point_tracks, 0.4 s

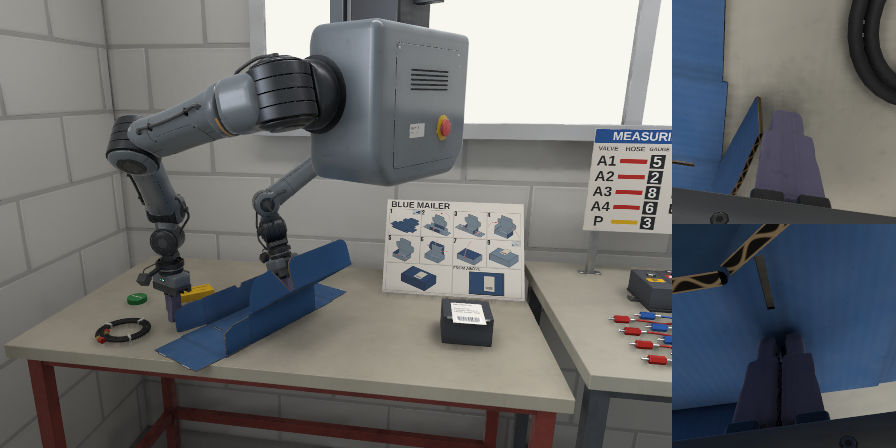R -125 214 1449, 28 96 4, 58 -21 79, 7. L -419 239 1285, 0 97 25, -80 -15 58, 0. Base. Camera 599, 0 -97 -26
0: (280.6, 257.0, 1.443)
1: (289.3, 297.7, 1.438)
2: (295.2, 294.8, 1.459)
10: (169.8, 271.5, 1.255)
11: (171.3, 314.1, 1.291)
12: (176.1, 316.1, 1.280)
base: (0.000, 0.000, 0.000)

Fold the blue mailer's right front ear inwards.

0: (281.9, 259.5, 1.443)
1: (290.7, 300.1, 1.439)
2: (296.3, 297.2, 1.459)
10: (193.5, 279.0, 1.217)
11: (194.5, 322.6, 1.253)
12: (199.5, 324.8, 1.242)
